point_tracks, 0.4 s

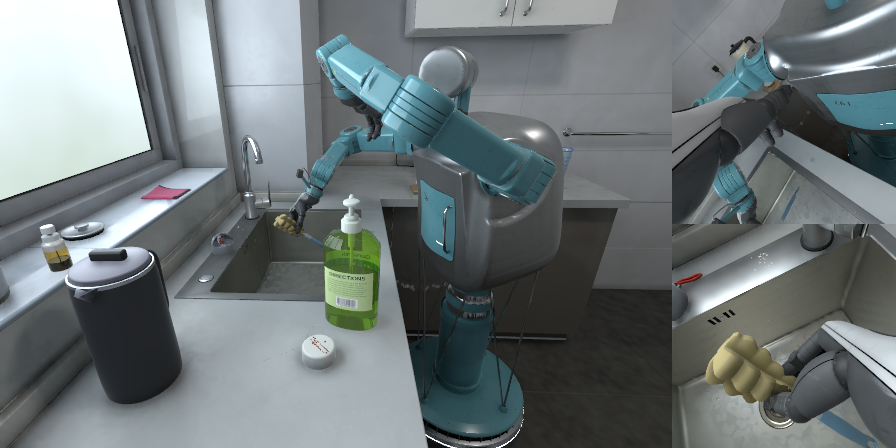R -136 25 1120, -10 88 -47, -59 33 74, 5, tips 14 28 124, 20 49 125, 3 48 125. L 79 -207 873, 7 95 32, -48 31 -82, 0, tips 65 -96 80, 23 -81 105, 5 -84 111. Base. Camera 695, -1 -92 -39
0: (299.0, 199.8, 1.176)
1: (295.5, 229.4, 1.111)
2: (291.7, 231.8, 1.129)
3: (0.014, 0.028, 0.124)
4: (0.020, 0.049, 0.125)
5: (0.003, 0.048, 0.125)
10: (363.6, 92.4, 0.835)
11: (364.0, 142.9, 0.865)
12: (367.2, 141.9, 0.881)
13: (0.065, -0.096, 0.080)
14: (0.023, -0.081, 0.105)
15: (0.005, -0.084, 0.111)
base: (0.000, 0.000, 0.000)

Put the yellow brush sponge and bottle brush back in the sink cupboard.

0: (295.3, 212.2, 1.171)
1: (293.6, 247.2, 1.168)
2: (291.5, 246.4, 1.186)
3: (0.018, 0.055, 0.115)
4: (0.019, 0.032, 0.117)
5: (0.005, 0.040, 0.121)
10: (363.5, 92.5, 0.835)
11: (364.0, 142.9, 0.865)
12: (367.2, 141.9, 0.881)
13: (0.064, -0.096, 0.079)
